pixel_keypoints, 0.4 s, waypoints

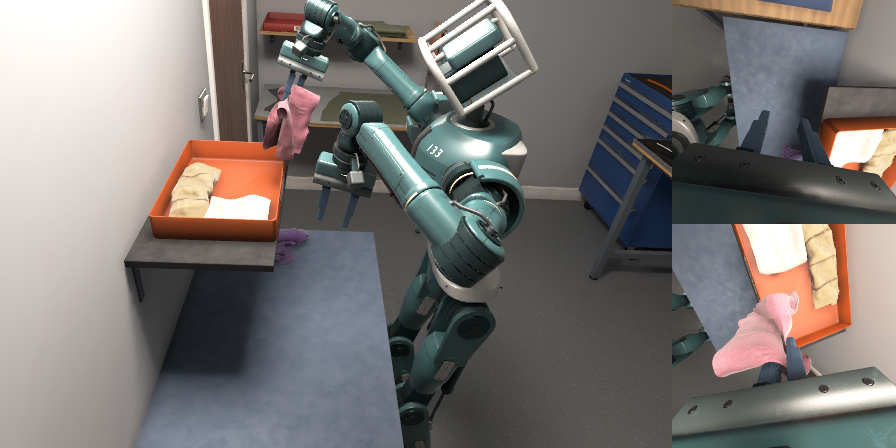R -112 -299 1171, -39 81 45, -92 -33 -20, 9. L -4 -14 964, -23 81 54, -96 -27 0, 41. Base. Camera 1028, 6 -83 -56

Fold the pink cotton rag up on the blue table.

R453268521443341520435337522 L512408500482482500512494500 B500500500
